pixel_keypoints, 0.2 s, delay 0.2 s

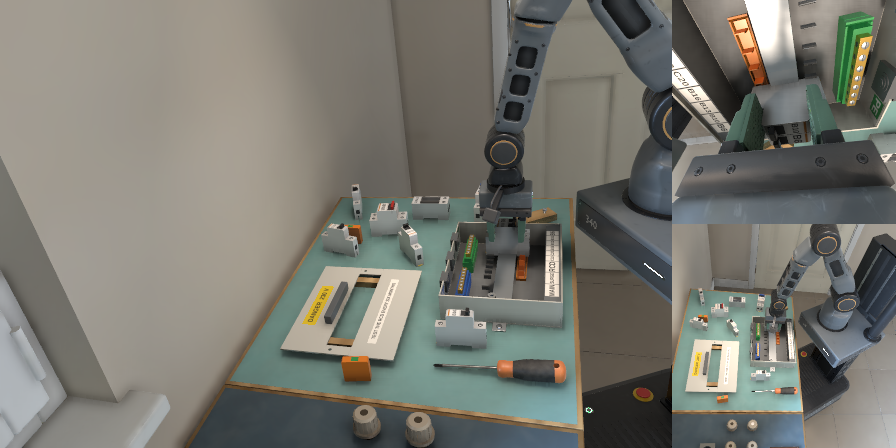R 339 17 1166, 16 86 49, -94 -2 34, 44. Base. Camera 703, -16 -86 -49

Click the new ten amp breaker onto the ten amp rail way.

R666428499688510497648508501 B500500500
